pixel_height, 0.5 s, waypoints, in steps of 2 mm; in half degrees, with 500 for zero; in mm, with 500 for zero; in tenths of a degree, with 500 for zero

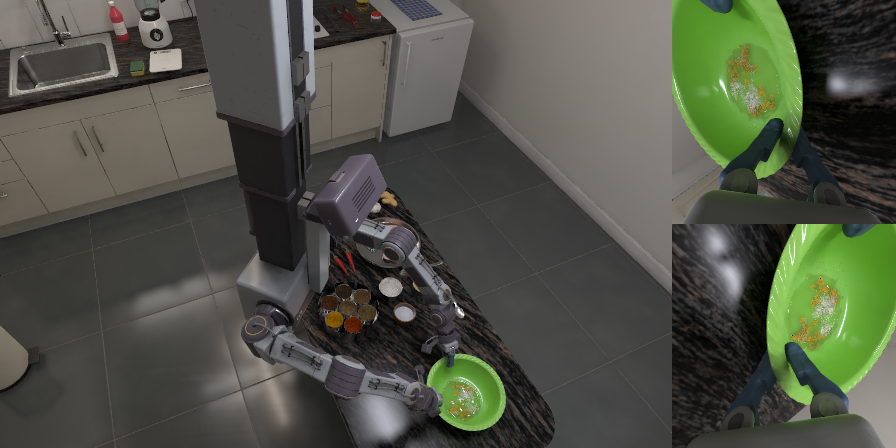R 320 1439 526, 46 87 18, 80 -50 33, 2. L 380 1437 661, 19 86 -47, -32 51 80, 3. Base. Camera 2305, 1 76 66, 100 -1 0

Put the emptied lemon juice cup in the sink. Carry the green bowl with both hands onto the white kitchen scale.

R436400445500500500498 L449357447501500500498 B500500500
